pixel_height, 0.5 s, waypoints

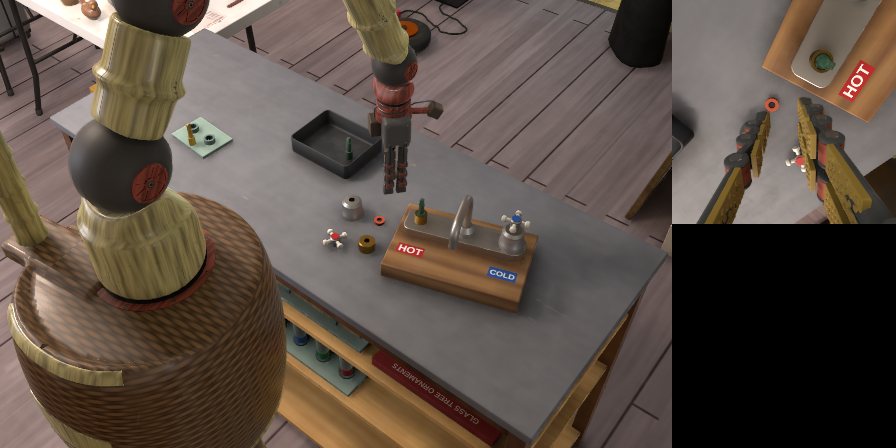R 77 1030 1118, 1 100 1, 14 1 -99, 29. Base. Camera 1178, -3 72 69, 100 4 0

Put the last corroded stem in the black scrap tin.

R422185162500461501500 B500500500
